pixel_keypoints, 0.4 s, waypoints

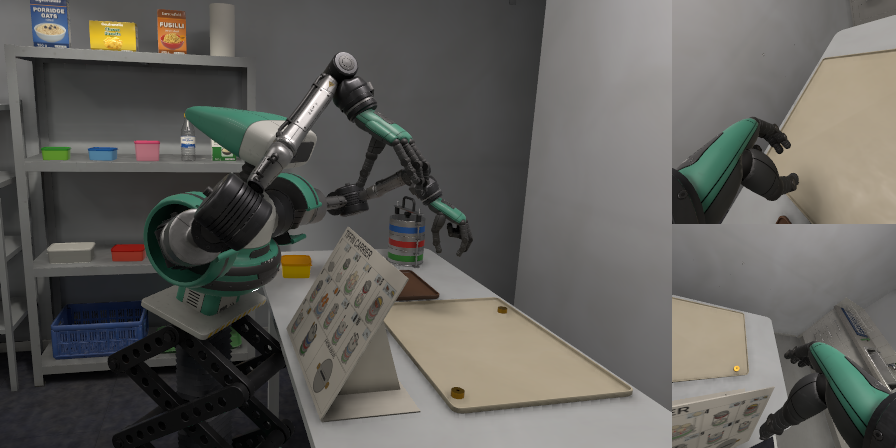R 101 -73 1018, -3 98 21, 92 11 -38, 96, tips 15 -12 123, 21 106 124, 4 106 125, -13 107 122, -28 104 102. L 300 67 1467, -3 98 21, -95 -10 30, 38, tips 15 -20 124, 24 -73 125, 7 -73 125, -10 -40 66, -22 -39 60. Base. Camera 1312, 3 -98 -21

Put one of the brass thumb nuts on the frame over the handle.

R557340500524435500584443500 L619509405603577416627585396t500500500i500500500m500500500r500500499l500500500 B500500500
